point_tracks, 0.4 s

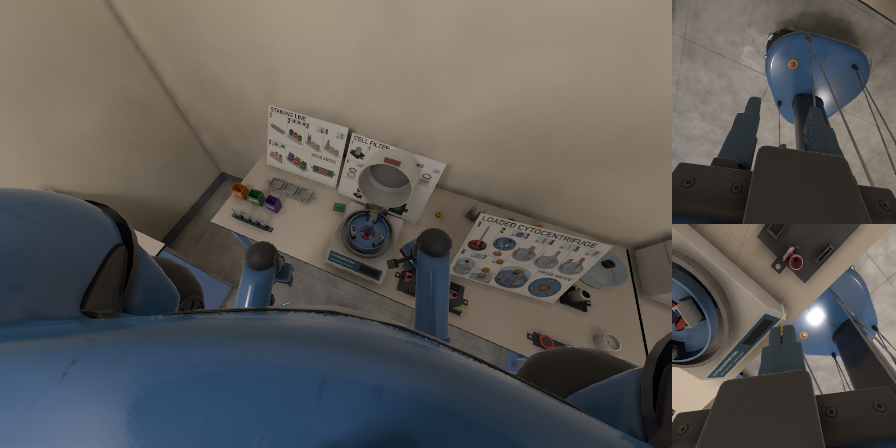R 239 139 744, 1 41 91, 48 79 -37, 0. L -176 184 733, 0 47 88, 99 13 -7, 44. Base. Camera 954, 0 -47 -88
0: (418.9, 254.4, 0.635)
1: (405.2, 262.2, 0.748)
2: (408.9, 267.4, 0.740)
10: (272.1, 268.4, 0.627)
11: (290.6, 280.7, 0.731)
12: (271.6, 277.9, 0.735)
base: (0.000, 0.000, 0.000)

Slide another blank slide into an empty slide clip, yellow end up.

0: (392.9, 233.2, 0.646)
1: (381.1, 243.3, 0.759)
2: (386.3, 246.5, 0.755)
10: (271.9, 268.5, 0.627)
11: (290.5, 280.7, 0.731)
12: (271.5, 277.9, 0.735)
